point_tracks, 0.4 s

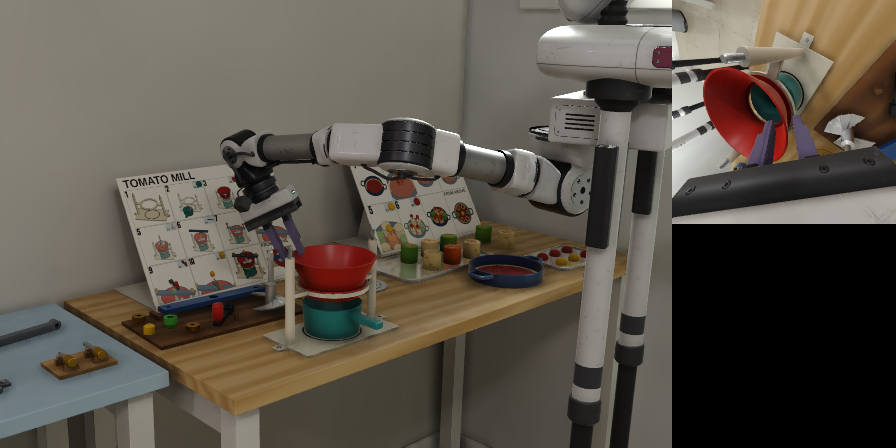R -87 55 1684, 43 89 13, -88 39 25, 25. Base. Camera 622, 1 -97 -24
0: (264.0, 196.2, 1.668)
1: (301.0, 246.2, 1.678)
2: (281.0, 255.0, 1.690)
base: (0.000, 0.000, 0.000)

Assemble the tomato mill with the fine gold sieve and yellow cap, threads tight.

0: (276.4, 177.2, 1.724)
1: (307.2, 230.1, 1.724)
2: (281.8, 236.8, 1.749)
